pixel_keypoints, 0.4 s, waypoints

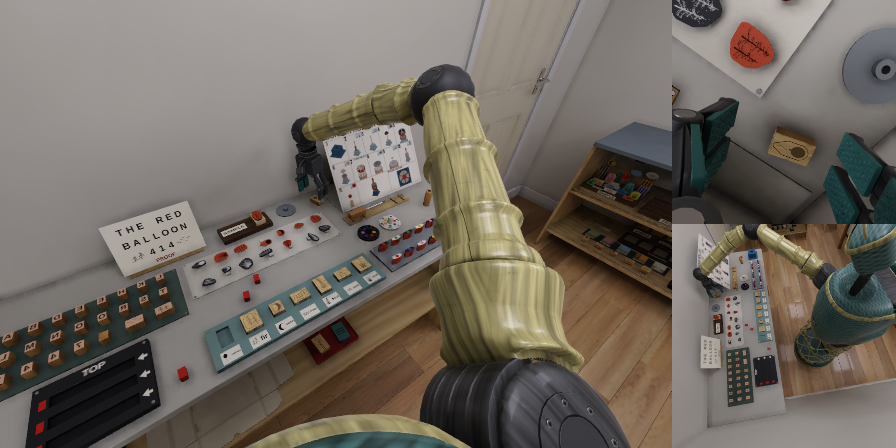R -85 -127 1081, 6 73 69, -80 -37 47, 82. Base. Head -40 40. Camera 682, 0 -76 -65

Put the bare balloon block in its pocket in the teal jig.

R469401513484449512465435515 B500500500
